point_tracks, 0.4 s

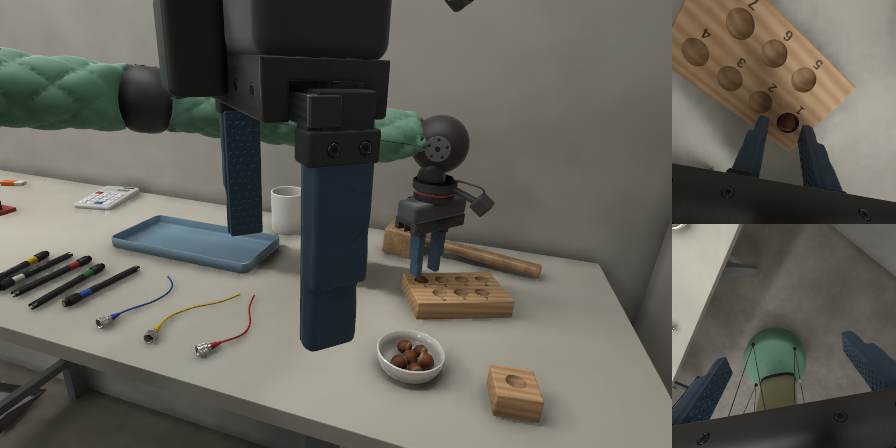R -30 15 216, -4 93 36, 44 34 -83, 110. L 152 71 732, -3 93 36, -84 17 -51, 31. Camera 387, 4 -93 -36
0: (272.2, -17.9, 0.172)
1: (241.8, 211.0, 0.270)
2: (332.2, 320.6, 0.162)
10: (432.0, 198.0, 0.688)
11: (412.7, 268.0, 0.719)
12: (434.6, 261.6, 0.744)

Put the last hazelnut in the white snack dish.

0: (272.4, -17.4, 0.172)
1: (242.2, 211.2, 0.270)
2: (332.7, 320.4, 0.162)
10: (431.0, 206.5, 0.693)
11: (411.9, 275.7, 0.724)
12: (433.7, 269.0, 0.750)
